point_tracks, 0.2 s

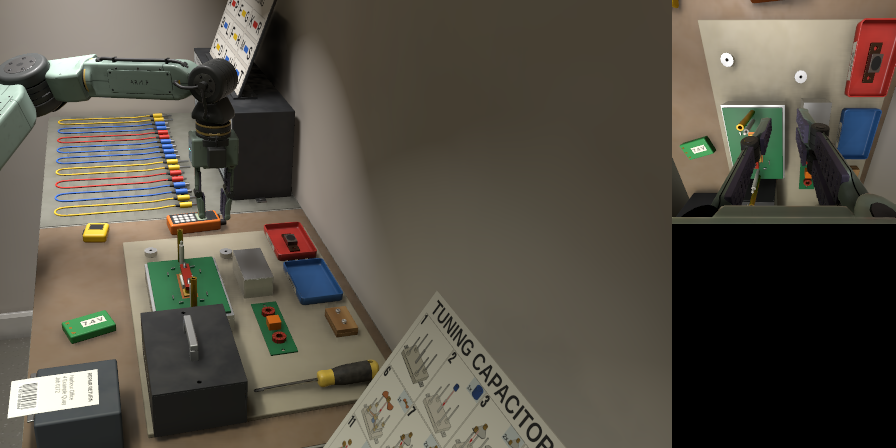R -233 -31 1347, -8 89 44, 95 -7 31, 31. Base. Camera 750, 7 -89 -45
0: (212.4, 147.3, 1.294)
1: (198.9, 207.5, 1.339)
2: (225.9, 205.7, 1.355)
base: (0.000, 0.000, 0.000)

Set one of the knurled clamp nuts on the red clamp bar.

0: (222.0, 144.9, 1.338)
1: (208.8, 203.1, 1.385)
2: (234.9, 201.3, 1.401)
